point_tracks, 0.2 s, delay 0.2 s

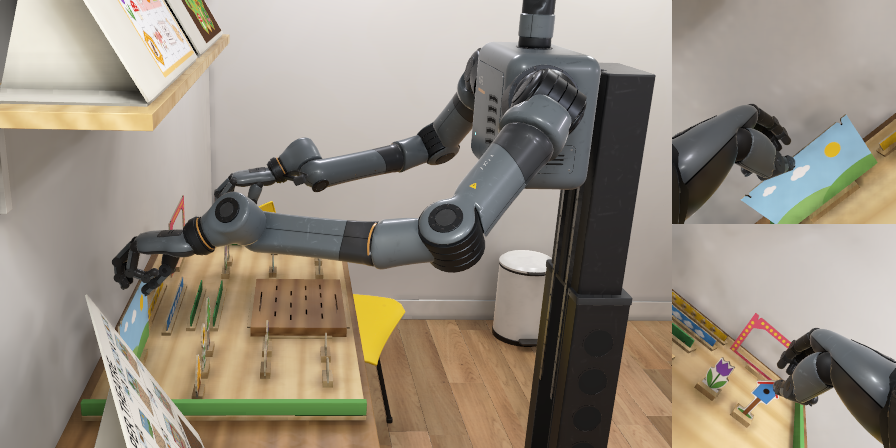R -249 -27 1858, -43 88 22, -89 -36 -28, 18, tips 17 36 123, 26 71 125, 6 71 124, -11 26 84. L -337 104 1337, -43 85 32, 90 43 7, 19, tips 17 -36 124, 26 -71 125, 6 -71 125, -12 -31 71. Base. Camera 704, 3 -95 -31
0: (251.3, 167.4, 1.831)
1: (238.6, 214.9, 1.863)
2: (223.8, 209.0, 1.853)
3: (0.017, 0.036, 0.123)
4: (0.026, 0.071, 0.125)
5: (0.006, 0.071, 0.124)
6: (-0.011, 0.026, 0.084)
10: (164.9, 224.4, 1.299)
11: (150.4, 288.0, 1.338)
12: (129.9, 278.6, 1.335)
13: (0.017, -0.036, 0.124)
14: (0.026, -0.071, 0.125)
15: (0.006, -0.071, 0.125)
16: (-0.012, -0.031, 0.071)
base: (0.000, 0.000, 0.000)

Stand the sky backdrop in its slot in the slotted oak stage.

0: (251.4, 167.2, 1.831)
1: (238.6, 214.7, 1.863)
2: (223.9, 208.9, 1.852)
4: (0.026, 0.070, 0.124)
6: (-0.012, 0.028, 0.077)
10: (162.6, 226.0, 1.299)
11: (147.4, 289.3, 1.338)
12: (126.8, 279.6, 1.335)
16: (-0.012, -0.033, 0.068)
